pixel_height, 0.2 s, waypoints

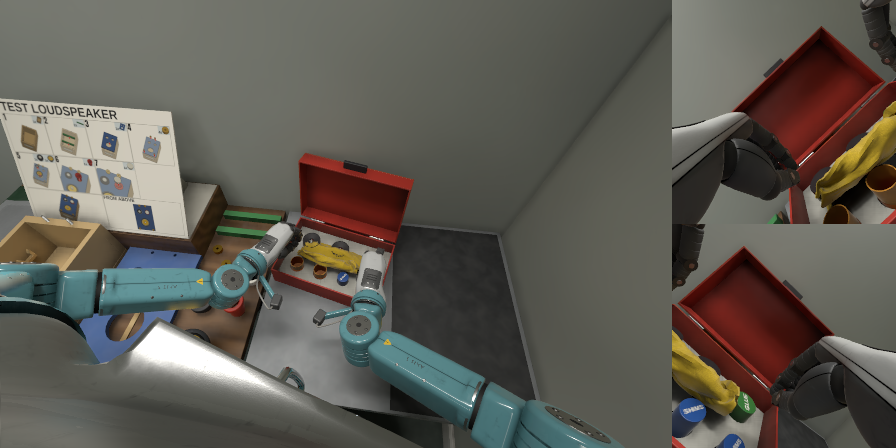R 83 617 347, 16 82 55, 23 -57 79, 0, tips 15 48 122, 22 54 125, 4 57 125. L -102 617 416, 26 82 51, -37 57 -73, 0, tips 17 -43 123, 21 -56 124, 4 -49 125. Base. Head 24 53. Camera 720, 0 79 61, 100 0 0

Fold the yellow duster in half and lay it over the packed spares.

R366280079502500499500t503511495i499491496m500496498 L290255077501500499500t500488495i500507498m501504498 B500500500 E500500
